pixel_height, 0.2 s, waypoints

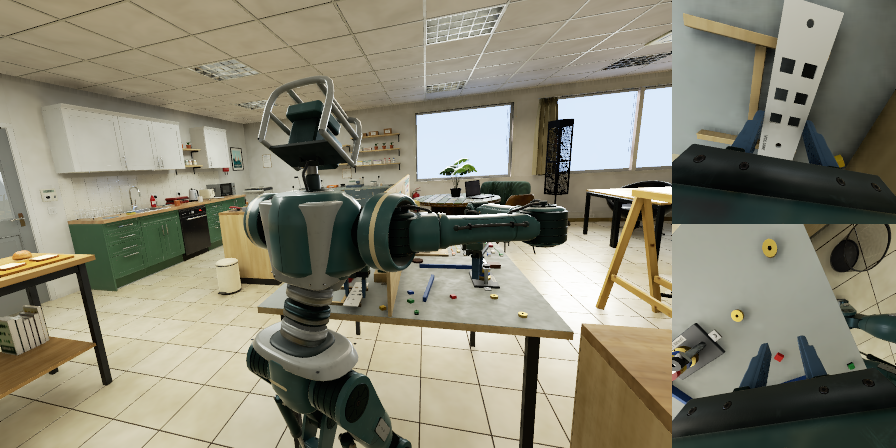R 443 373 936, 0 100 0, -59 0 -81, 38. L 43 467 1047, 0 100 0, 96 0 -29, 53. Base. Camera 492, -1 19 98, 100 7 0

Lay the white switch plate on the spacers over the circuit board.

R481274106 L353284055500500500490
